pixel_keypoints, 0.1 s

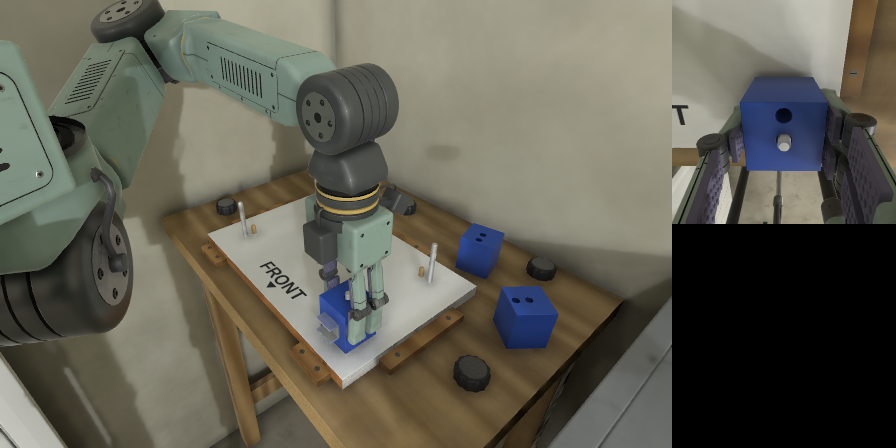R 15 104 488, 2 84 54, 62 42 -67, 49. Base. Camera 410, -2 -84 -54

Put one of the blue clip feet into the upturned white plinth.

R511502500490597510534656489 B500500500
